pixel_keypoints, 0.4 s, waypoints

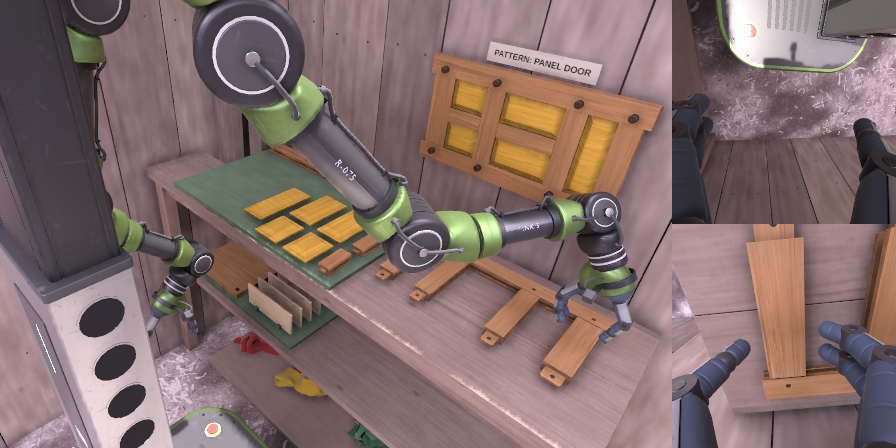R 485 196 924, -7 83 56, -72 -43 55, 62, tips 0 -40 145, 12 39 146, -12 40 146. L -446 301 1255, -17 89 43, -67 22 -71, 126, tips 0 75 145, 12 -74 147, -12 -74 147. Base. Camera 1574, 5 -84 -54

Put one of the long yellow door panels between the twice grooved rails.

R717539571721632551685579588t500485500i500515500m500515500 L333612500306684500356652500 B500500500
